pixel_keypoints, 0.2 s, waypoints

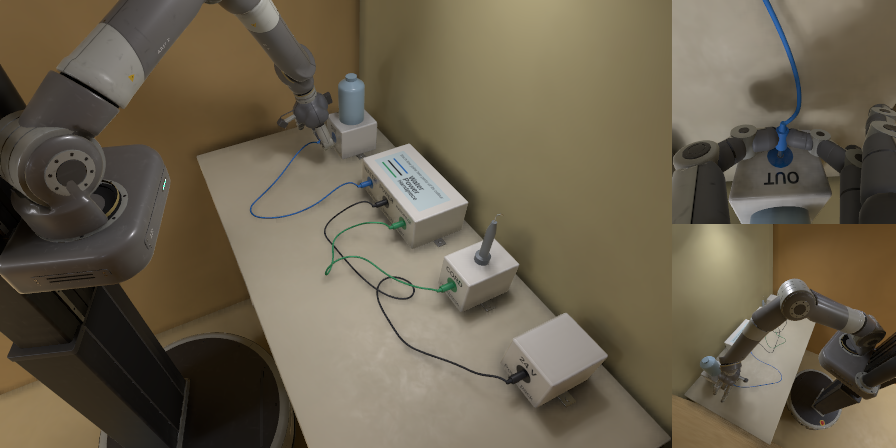R -41 -252 1302, 22 53 82, -43 -70 57, 7, tips 0 -18 158, 30 106 172, 0 12 160, -30 94 177. Base. Camera 816, -3 -69 -72

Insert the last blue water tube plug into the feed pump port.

R478331501489376503487371499t500515491i500501499m500478486r500499500 B500500500
